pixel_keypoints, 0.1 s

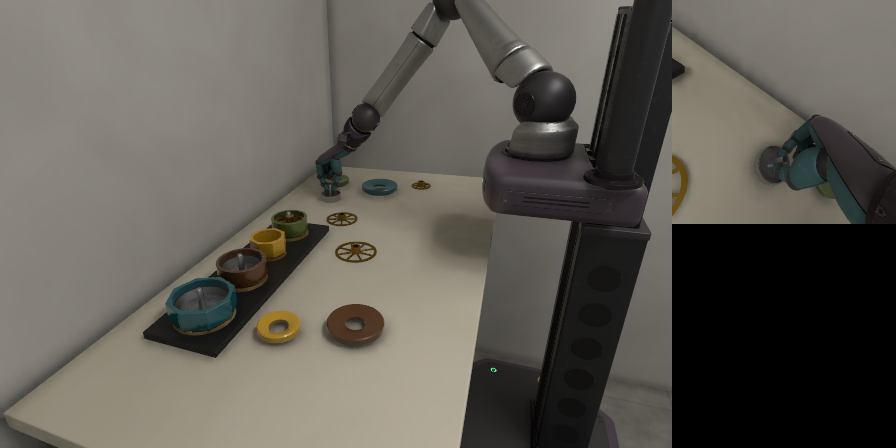R -18 -111 1297, 5 90 43, -90 -14 41, 1, tips 15 35 125, 16 58 125, 6 44 74, -10 40 66, -21 39 59. Base. Camera 490, -5 -90 -42

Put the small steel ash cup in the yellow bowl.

R491385500495444502491443499t501515495i502487495m500500497r500500497l501500497 B500500500
